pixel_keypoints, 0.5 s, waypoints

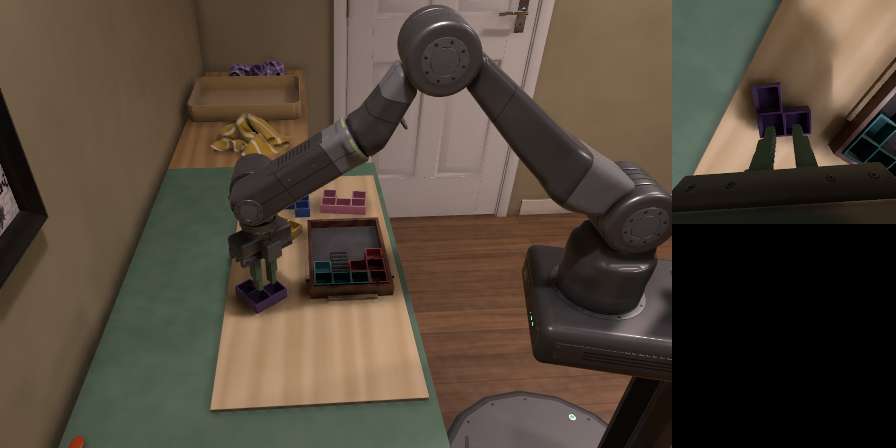R -138 109 1029, 0 82 58, 75 -38 54, 20. Base. Camera 746, 0 -82 -57

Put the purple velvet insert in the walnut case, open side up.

R425530523422608521439595521 B500500500
